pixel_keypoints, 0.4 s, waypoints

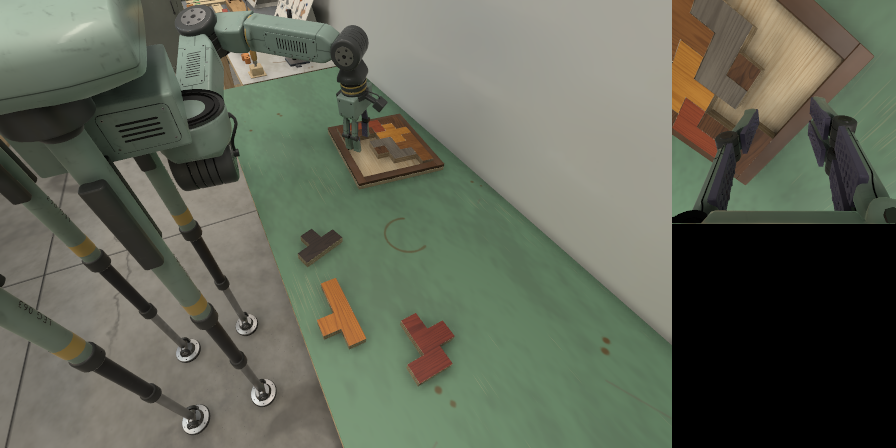R 66 -242 884, 15 57 81, -56 72 -41, 52. Base. Camera 598, -2 -66 -75

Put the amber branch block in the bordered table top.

R523331446540380440516398460 B500500500
